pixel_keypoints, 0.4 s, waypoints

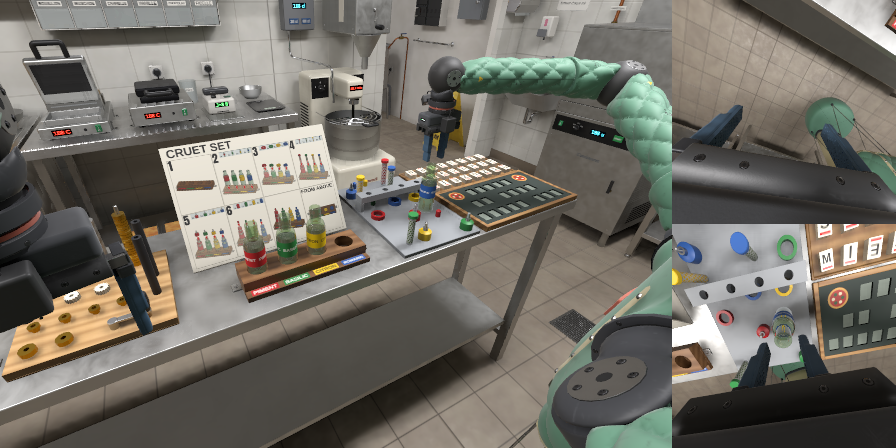R 275 -194 969, 0 84 54, 88 -25 39, 41. L -235 113 301, 0 84 54, 77 -35 54, 110. Base. Camera 1402, 0 -84 -54

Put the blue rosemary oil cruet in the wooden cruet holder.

R600359527586423526601416526 L159526501 B500500500
